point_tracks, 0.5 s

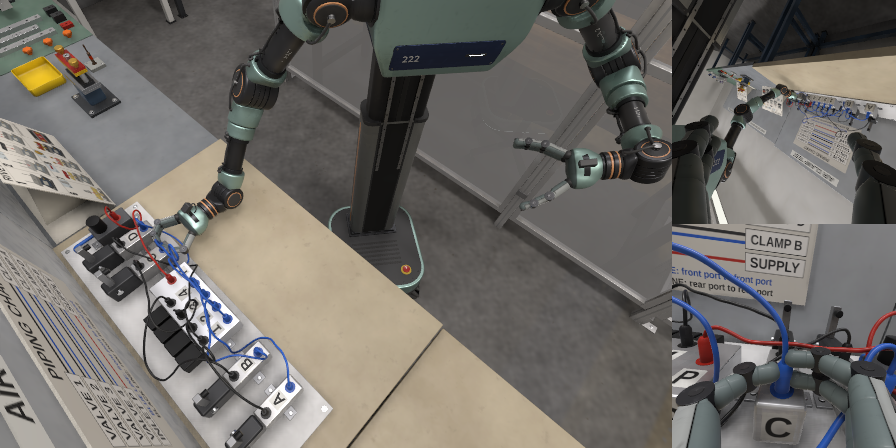R -475 61 975, -68 63 -37, -72 -67 18, 5, tips 0 -12 128, 12 9 130, -12 11 132. L 429 -114 835, -94 6 34, 1 99 -16, 126, tips 0 75 145, 12 -74 147, -12 -74 147. Base. Camera 1780, 2 -51 -86
0: (194.0, 217.7, 1.020)
1: (160.0, 249.0, 0.973)
2: (154.2, 242.8, 0.978)
3: (0.000, -0.012, 0.128)
4: (0.012, 0.009, 0.130)
5: (-0.012, 0.011, 0.132)
10: (584.0, 166.9, 0.794)
11: (525.6, 204.2, 0.823)
12: (519.7, 142.6, 0.847)
13: (0.000, 0.075, 0.145)
14: (0.012, -0.074, 0.147)
15: (-0.012, -0.074, 0.147)
base: (0.000, 0.000, 0.000)

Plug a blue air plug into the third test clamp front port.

0: (197.4, 219.6, 1.037)
1: (163.7, 250.0, 0.992)
2: (159.1, 245.0, 0.995)
3: (0.000, 0.005, 0.117)
4: (0.012, -0.005, 0.121)
5: (-0.012, -0.007, 0.120)
10: (583.8, 166.9, 0.794)
11: (525.3, 204.3, 0.823)
12: (519.5, 142.6, 0.846)
